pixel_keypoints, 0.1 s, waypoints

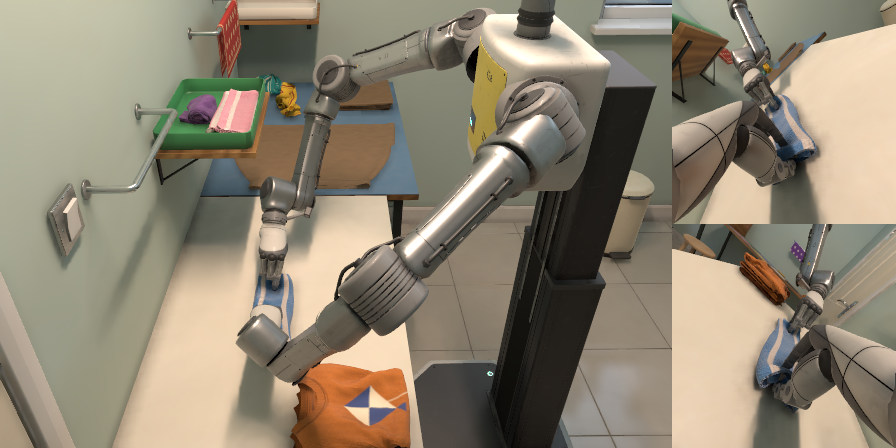R -153 149 1485, -9 94 33, 2 33 -94, 6, tips 16 35 133, 17 68 135, 7 47 73, -11 44 65. L -147 265 1316, -11 65 75, 1 76 -65, 9, tips 16 -33 133, 17 -70 134, 7 -47 79, -10 -44 70. Base. Camera 984, -1 -82 -57

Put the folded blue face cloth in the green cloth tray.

R442523499439585500439593495t499499501i500499500m500500507r500499506 L436634502434678506435666501t500486497i502514496m500500495r500500495 B499500500
